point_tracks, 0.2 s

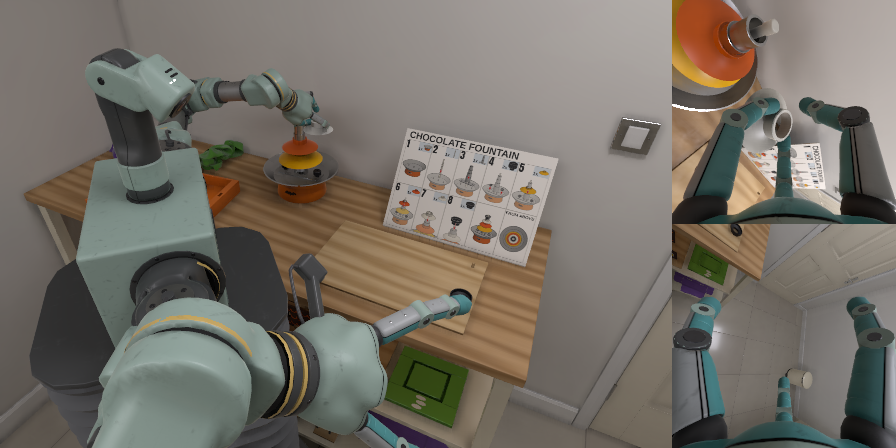R 71 142 438, 69 20 70, 70 8 -71, 142, tips 0 -82 147, 71 41 147, -71 41 147. L -61 -307 1298, 42 9 90, 5 -100 8, 40, tips 0 28 147, 17 -4 149, -33 -19 147. Camera 820, 0 -81 -59
0: (320.7, 370.4, 0.355)
1: (348.3, 344.6, 0.496)
2: (484.6, 396.2, 0.380)
3: (0.000, -0.082, 0.147)
4: (0.071, 0.041, 0.147)
5: (-0.071, 0.041, 0.147)
10: (293.3, 103.9, 1.189)
11: (314.6, 107.8, 1.300)
12: (313.4, 127.8, 1.295)
13: (0.000, 0.028, 0.147)
14: (0.017, -0.004, 0.149)
15: (-0.033, -0.019, 0.147)

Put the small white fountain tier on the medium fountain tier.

0: (320.6, 370.4, 0.355)
1: (348.3, 344.7, 0.496)
2: (484.5, 396.2, 0.380)
10: (283.9, 85.9, 1.200)
11: (302.5, 93.2, 1.314)
12: (302.6, 108.0, 1.310)
13: (0.000, 0.029, 0.147)
14: (0.013, -0.006, 0.148)
15: (-0.028, -0.017, 0.146)
